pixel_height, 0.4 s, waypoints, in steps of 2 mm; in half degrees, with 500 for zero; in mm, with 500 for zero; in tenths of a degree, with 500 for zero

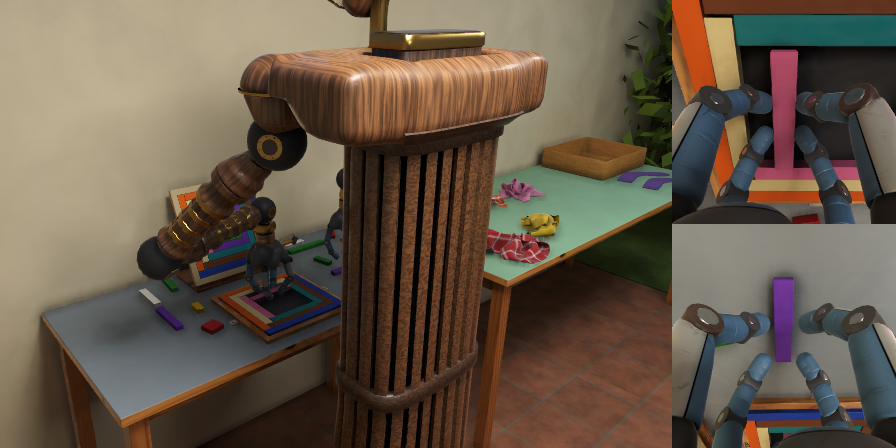R 49 853 1891, 0 100 0, -10 0 -99, 47, tips 0 -34 179, 34 0 179, 0 33 179, -34 1 178. L -198 884 1675, 6 100 5, 100 -5 -8, 37, tips 0 29 179, 28 0 179, 1 -28 178, -28 1 178. Base. Camera 1715, 1 36 93, 100 -1 0

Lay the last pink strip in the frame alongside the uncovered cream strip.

R345254431500500500499t500500500i500500500m500500500r501500500 L271291412495500507506t500502500i502500500m499496500r496499500 B500500500
